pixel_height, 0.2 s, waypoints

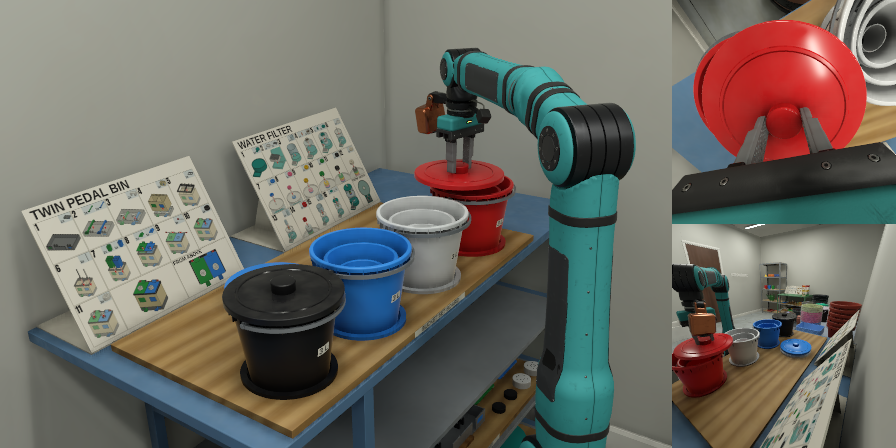R 265 502 1593, -1 100 0, -78 -1 -63, 42. Camera 722, -2 37 93, 100 4 0

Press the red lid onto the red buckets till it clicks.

R470165212500500499486
